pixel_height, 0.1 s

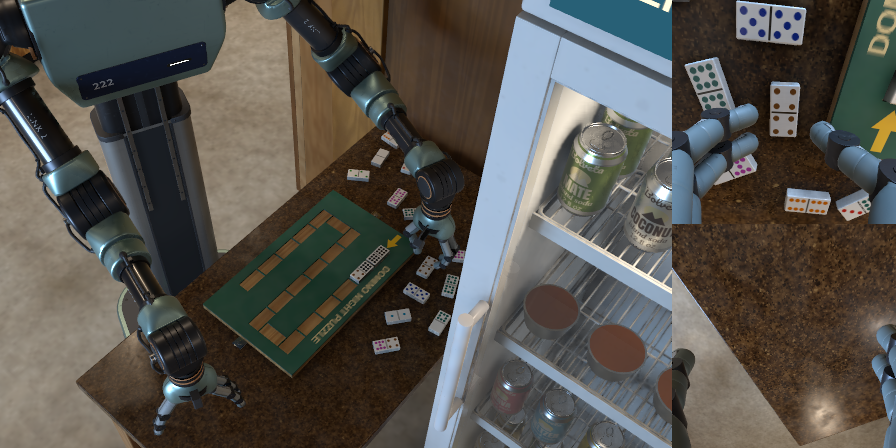R -246 1287 607, 0 100 0, 91 0 42, 126, tips 0 -75 146, 12 74 147, -12 74 147. L 197 1343 996, 0 100 0, -84 0 55, 37, tips 0 28 145, 12 -26 146, -12 -27 146. Base. Camera 1398, 0 78 63, 100 0 0

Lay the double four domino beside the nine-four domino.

R198411110i500500500m500500500 L427257040500499500497t500497500i500503499m500502499 B500500500
